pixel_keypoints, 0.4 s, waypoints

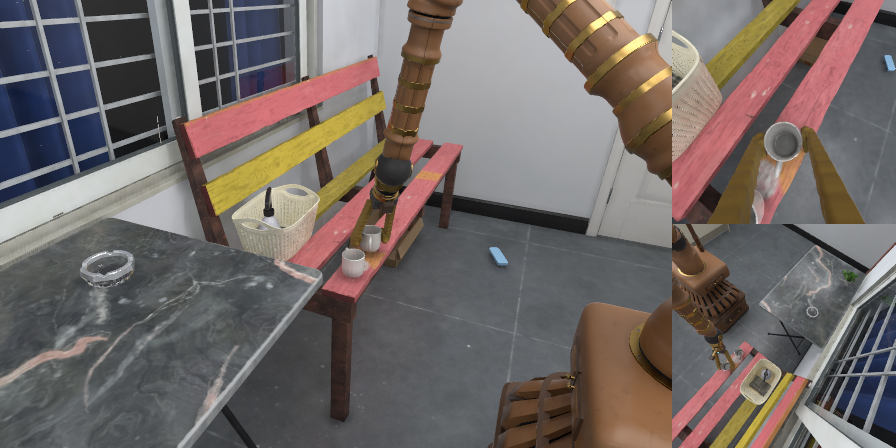R 107 41 1436, -12 58 81, 97 -10 22, 69. Camera 1249, 2 -89 -46

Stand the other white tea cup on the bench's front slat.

R541491505520526506545523504
